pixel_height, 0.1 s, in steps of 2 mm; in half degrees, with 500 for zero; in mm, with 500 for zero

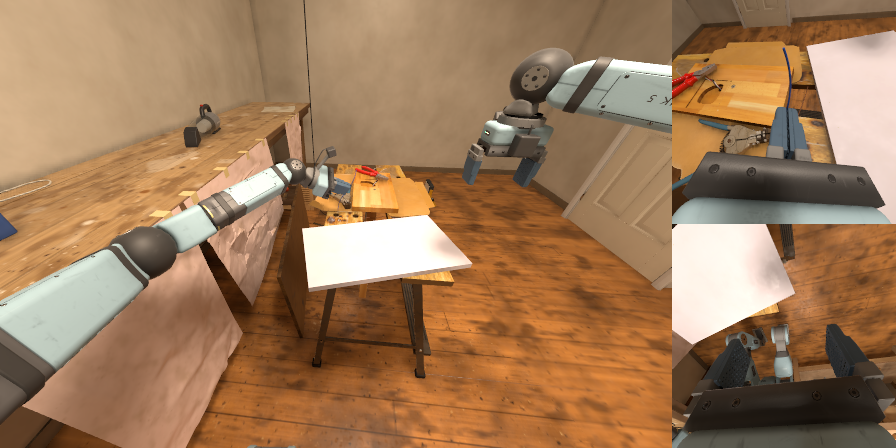R 331 192 435, 0 100 0, 100 0 -9, 94. L 28 334 665, 90 41 17, 4 31 -95, 1. Camera 1223, 0 58 81, 100 0 0

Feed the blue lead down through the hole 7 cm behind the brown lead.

R494176515 L343188443501500498499
